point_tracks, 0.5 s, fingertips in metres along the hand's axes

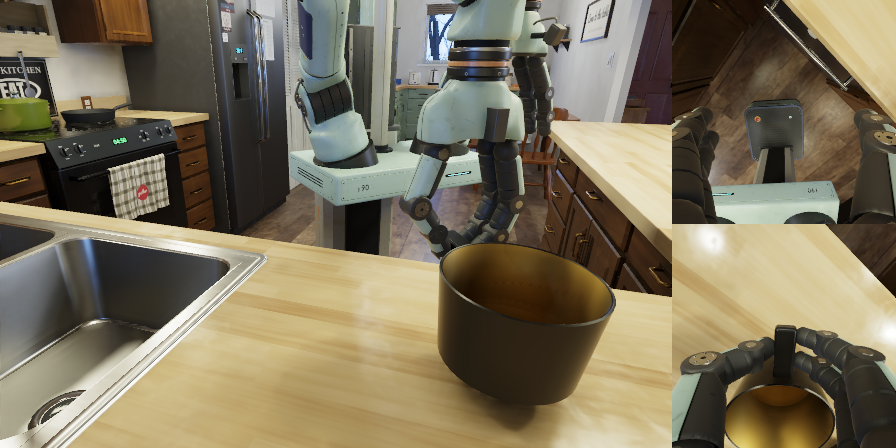R 141 18 474, 0 93 37, 96 -10 25, 18, tips 0 -20 175, 15 20 177, -15 20 177. L 286 -167 696, 0 93 37, -89 16 -42, 152, tips 0 92 177, 15 -91 178, -15 -91 178. Camera 1218, 0 -93 -37
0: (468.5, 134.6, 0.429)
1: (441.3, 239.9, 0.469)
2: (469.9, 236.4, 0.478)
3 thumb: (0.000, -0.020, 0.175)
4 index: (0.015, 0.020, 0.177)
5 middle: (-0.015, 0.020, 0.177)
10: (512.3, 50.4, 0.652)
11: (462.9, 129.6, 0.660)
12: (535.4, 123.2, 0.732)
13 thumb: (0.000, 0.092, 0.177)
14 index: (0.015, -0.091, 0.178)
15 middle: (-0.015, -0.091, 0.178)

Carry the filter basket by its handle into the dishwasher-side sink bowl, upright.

0: (470.6, 122.3, 0.425)
1: (448.6, 229.1, 0.466)
2: (466.4, 227.0, 0.472)
3 thumb: (0.000, 0.004, 0.164)
4 index: (0.015, 0.000, 0.169)
5 middle: (-0.015, 0.001, 0.169)
10: (512.3, 50.4, 0.652)
11: (462.8, 129.5, 0.660)
12: (535.4, 123.1, 0.732)
